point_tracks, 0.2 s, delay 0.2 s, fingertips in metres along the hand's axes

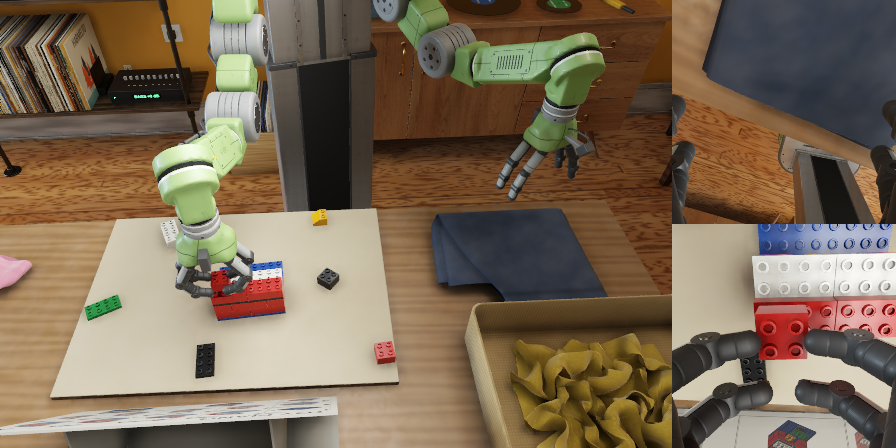R -201 109 905, 3 71 71, 99 -11 7, 25, tips 18 -21 131, 18 20 131, -18 15 130, -18 -16 130. L 403 -92 1044, 2 71 71, -90 31 -29, 126, tips 18 74 147, 18 -74 147, -18 -74 147, -18 74 147. Base. Camera 824, -2 -71 -71
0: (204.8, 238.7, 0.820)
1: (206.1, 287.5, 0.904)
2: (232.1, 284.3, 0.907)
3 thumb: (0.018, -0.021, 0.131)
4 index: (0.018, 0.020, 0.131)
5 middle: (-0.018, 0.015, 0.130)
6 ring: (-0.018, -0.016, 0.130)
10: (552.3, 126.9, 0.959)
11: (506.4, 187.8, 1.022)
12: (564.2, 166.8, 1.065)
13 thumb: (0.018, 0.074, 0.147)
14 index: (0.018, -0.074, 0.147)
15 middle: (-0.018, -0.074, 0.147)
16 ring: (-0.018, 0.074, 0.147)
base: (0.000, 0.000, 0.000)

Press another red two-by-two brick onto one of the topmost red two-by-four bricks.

0: (201.2, 240.6, 0.820)
1: (206.7, 288.8, 0.904)
2: (224.2, 286.8, 0.906)
3 thumb: (0.018, -0.017, 0.129)
4 index: (0.018, 0.014, 0.128)
5 middle: (-0.018, 0.013, 0.129)
6 ring: (-0.018, -0.014, 0.129)
10: (552.4, 126.9, 0.959)
11: (506.5, 187.8, 1.023)
12: (564.3, 166.7, 1.065)
